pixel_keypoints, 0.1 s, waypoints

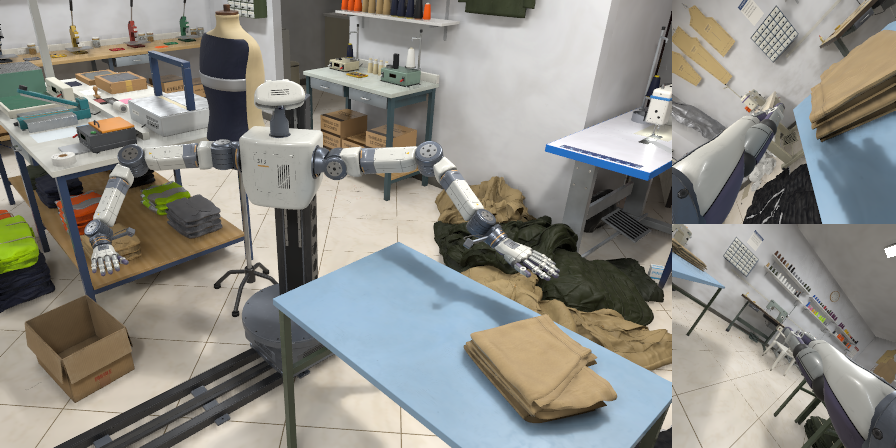R -726 188 1772, 28 95 -12, 36 -22 -91, 30, tips 56 104 75, 27 144 97, 4 154 102, -17 142 101, -40 124 84. L 573 177 1634, 35 92 16, -55 7 83, 29, tips 55 -104 75, 27 -141 100, 4 -153 102, -18 -145 98, -40 -123 85. Base. Camera 1725, 0 -89 -46

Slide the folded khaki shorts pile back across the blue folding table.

R272531500281585502280582497t501500500i500499501m500500500r500503495l500500501 L678556512683610510696610510t500500500i500497496m500500499r500500500l500500500
